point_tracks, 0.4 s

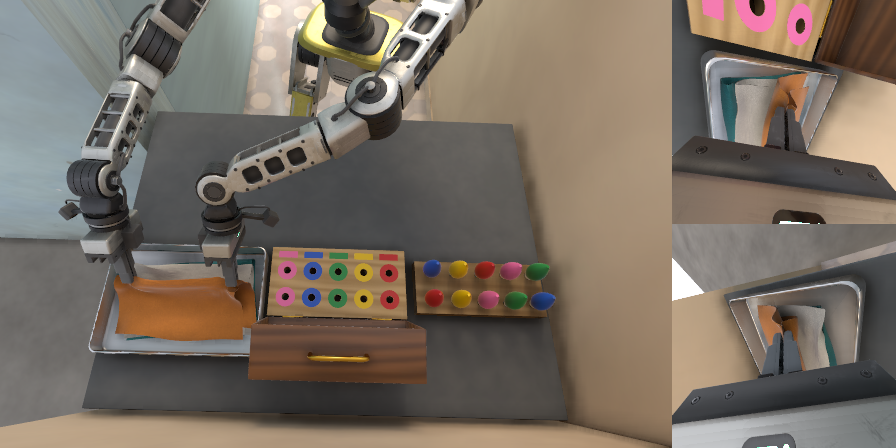R -411 102 714, -4 85 53, 1 -53 85, 2. L -207 108 715, -4 85 53, -1 53 -85, 2. Base. Camera 1561, 2 -37 -93
0: (109.5, 223.0, 0.651)
1: (124.5, 278.0, 0.705)
2: (130.2, 270.6, 0.724)
10: (223.0, 226.6, 0.651)
11: (229.3, 281.3, 0.705)
12: (232.1, 273.9, 0.724)
base: (0.000, 0.000, 0.000)

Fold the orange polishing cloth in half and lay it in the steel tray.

0: (115.8, 220.1, 0.670)
1: (133.7, 269.0, 0.738)
2: (138.7, 260.6, 0.756)
10: (226.1, 223.5, 0.670)
11: (233.9, 271.7, 0.739)
12: (236.3, 263.8, 0.756)
